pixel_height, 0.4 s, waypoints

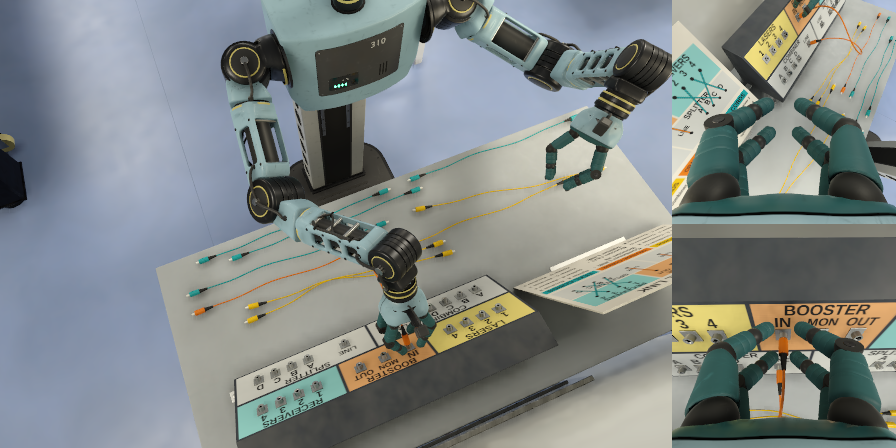R 111 902 145, 16 87 -46, -93 -2 -37, 20, tips 19 -17 131, 19 18 131, -19 14 130, -19 -14 130. L 402 777 422, -43 71 -56, -79 0 61, 20, tips 19 18 131, 19 -18 131, -19 -17 131, -19 17 131. Base. Camera 1075, -3 92 39, 100 3 0

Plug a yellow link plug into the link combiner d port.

R399306236496491497499t500500500i500499500m500503501r500497501 L560176298500500500499t500500500i500500500m500500499r500500500 B500500500
